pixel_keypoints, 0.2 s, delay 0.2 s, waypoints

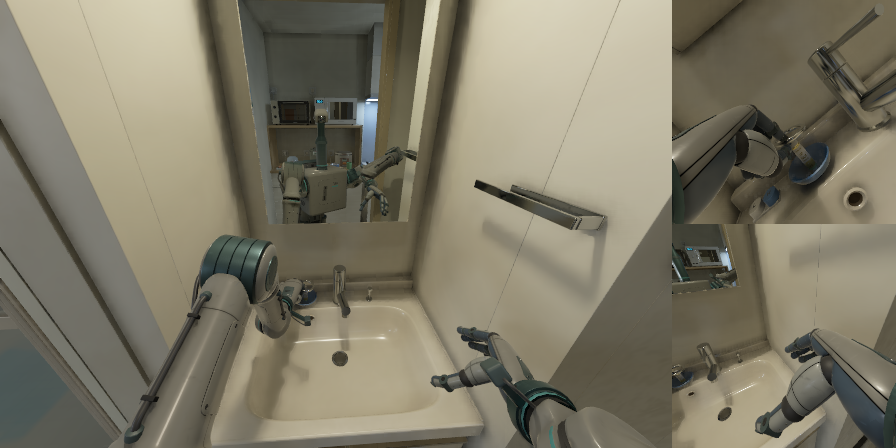R 208 233 399, -43 42 80, 70 -41 59, 93, tips 15 -10 122, 21 103 119, 4 105 123, -13 105 119, -28 101 98. L -130 258 825, 8 46 88, -10 88 -46, 0, tips 18 -52 117, 22 -67 123, 5 -29 83, -8 -26 81, -16 -28 72. Camera 651, 0 -91 -42

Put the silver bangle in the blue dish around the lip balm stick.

R690700500 L458591528463615508464607512t501487493i499509498m501500500r500501497l501499501
